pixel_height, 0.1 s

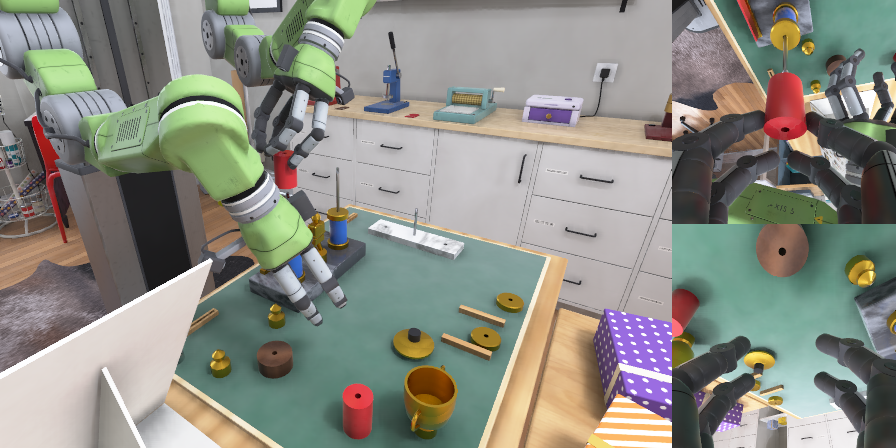R -30 312 426, 40 90 17, -39 0 92, 53, tips 18 -35 147, 18 34 147, -18 35 147, -18 -34 147. L -88 159 557, -41 85 -33, 62 0 -79, 28, tips 18 23 147, 18 -22 146, -18 -11 143, -18 11 144. Base. Camera 424, 0 45 90, 100 1 0

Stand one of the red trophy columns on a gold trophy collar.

R315291113500500500501t500500500i500500500m500500500r500500500 L276158254500500499485t500491497i500512496m500500500r500500500 B500500500
